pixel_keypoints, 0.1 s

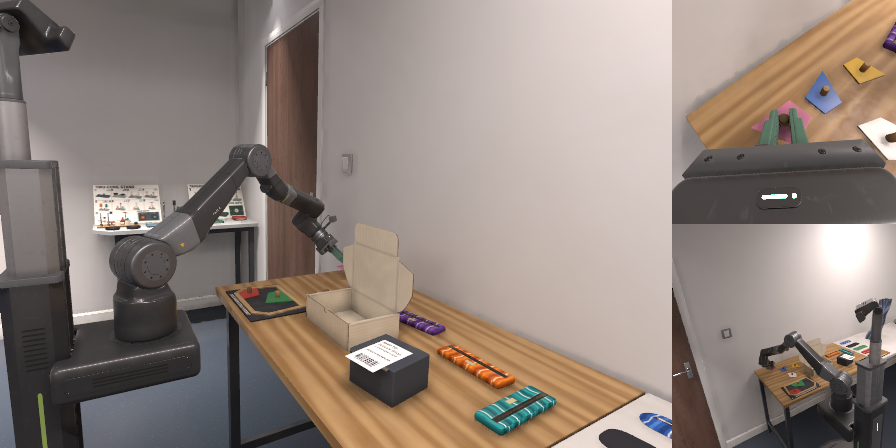R 35 141 1494, 71 70 -7, -19 10 -98, 15. Base. Camera 1250, 2 -99 -16

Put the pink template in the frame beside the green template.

R480523472504554475503555484 B500500500
